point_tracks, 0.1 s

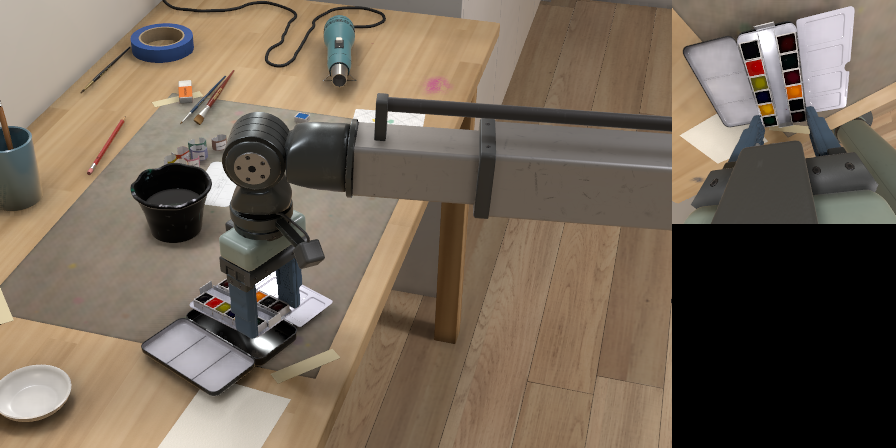R -80 101 1293, 2 82 57, 65 -44 61, 61. Camera 1634, -1 -82 -58
0: (261.6, 225.6, 1.224)
1: (242.8, 326.0, 1.268)
2: (290.6, 292.2, 1.318)

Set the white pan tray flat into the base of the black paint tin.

0: (262.3, 227.2, 1.224)
1: (244.0, 327.1, 1.269)
2: (289.7, 294.5, 1.317)
